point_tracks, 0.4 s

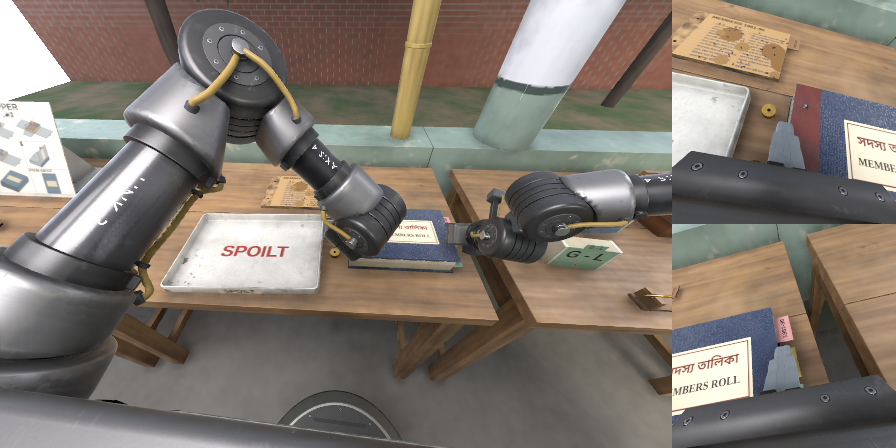R 314 18 594, 6 -4 100, 100 3 -6, 0. L 29 6 603, 1 -5 100, 100 4 -1, 0. Base. Head 6 46. Camera 501, 0 -70 -72
0: (479.5, 234.2, 0.475)
1: (449.4, 229.8, 0.595)
2: (457.2, 230.0, 0.594)
10: (347.7, 228.9, 0.483)
11: (349.4, 225.5, 0.603)
12: (342.0, 225.2, 0.603)
base: (0.000, 0.000, 0.000)
head: (0.100, 0.799)

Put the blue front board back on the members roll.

0: (478.2, 235.2, 0.472)
1: (447.2, 230.5, 0.593)
2: (454.9, 230.8, 0.592)
10: (349.5, 230.3, 0.483)
11: (351.9, 226.8, 0.602)
12: (344.4, 226.6, 0.603)
